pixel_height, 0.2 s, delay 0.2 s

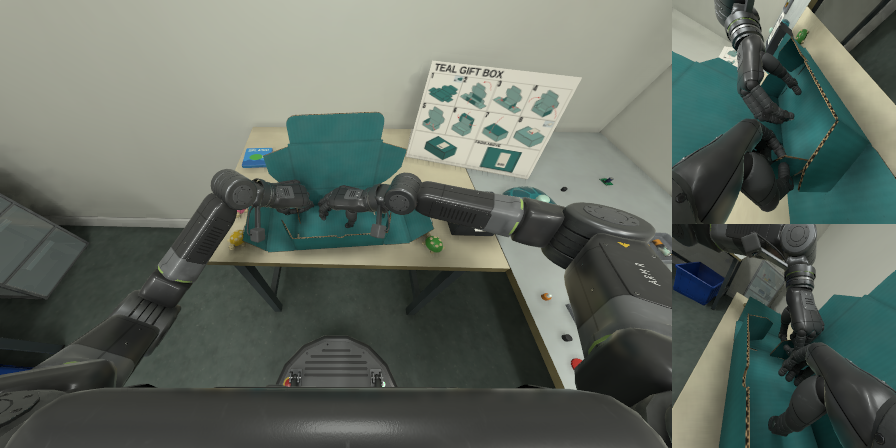R -8 513 372, -28 95 11, -89 -30 34, 55, tips 8 2 124, 21 72 125, 4 72 126, -13 71 122, -28 75 110. L -106 516 405, 0 94 35, -96 10 -27, 0, tips 17 -36 105, 19 -50 107, 6 -45 62, -10 -43 56, -22 -42 51. Base. Head 0 52. Camera 555, 0 82 57, 100 0 0

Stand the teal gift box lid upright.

R351203112499488496532t507493501i500526500m500527500r500527499l501521497 L301211033490489496501t504483491i504516487m500500501r500501500l500500500 B500500500
